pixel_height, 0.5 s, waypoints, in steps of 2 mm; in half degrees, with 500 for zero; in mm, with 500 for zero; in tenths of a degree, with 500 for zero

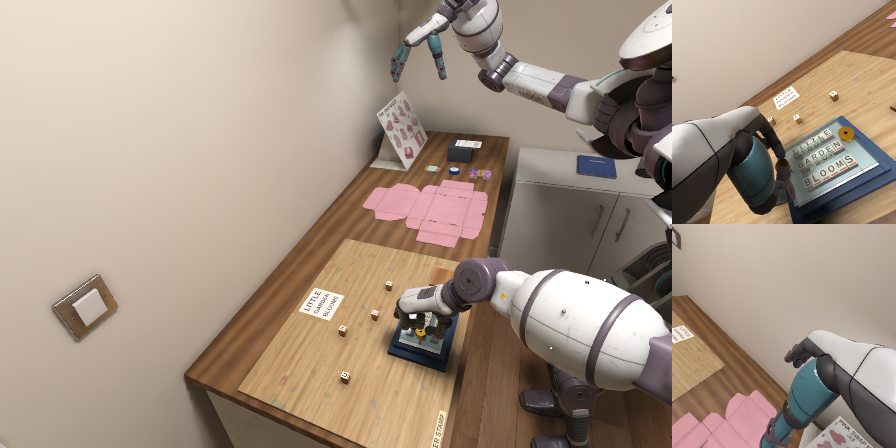R 240 269 1203, 0 100 0, -98 0 18, 119, tips 21 -14 152, 30 130 154, 6 130 155. L 140 701 565, 0 100 0, 91 0 -42, 8, tips 24 -36 134, 27 -74 136, 9 -56 79. Base. Camera 1644, -5 56 83, 100 8 0

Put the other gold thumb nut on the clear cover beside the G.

R418074688 L418332468501499500492t501493498i501507497m500501501 B500500500
